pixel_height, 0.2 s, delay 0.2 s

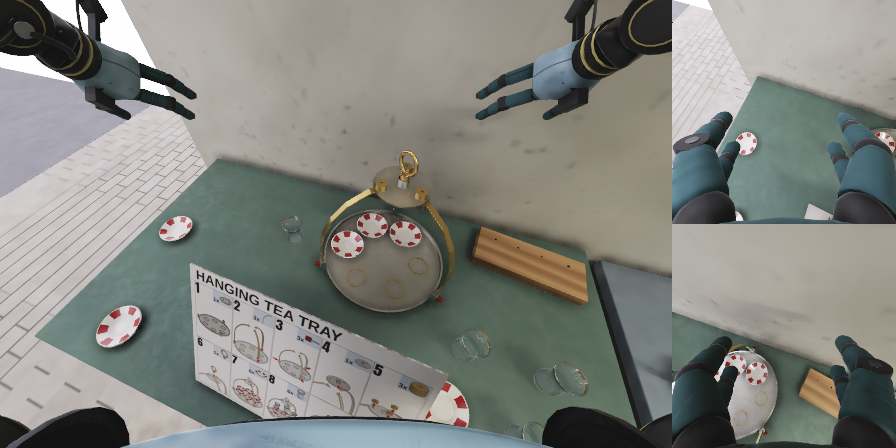R 331 226 452, 0 77 64, 100 0 0, 108, tips 19 -62 131, 19 62 131, -19 62 131, -19 -62 131. L -330 225 452, 0 76 65, 100 0 0, 108, tips 18 62 131, 19 -62 131, -19 -58 131, -19 58 131. Base. Head 0 52. Camera 635, 0 79 61, 100 0 0

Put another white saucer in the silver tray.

R515103410500500500501t500500500i500500500m500500500r500500500 L153103409500500500501i500500500m500500500 B491491450
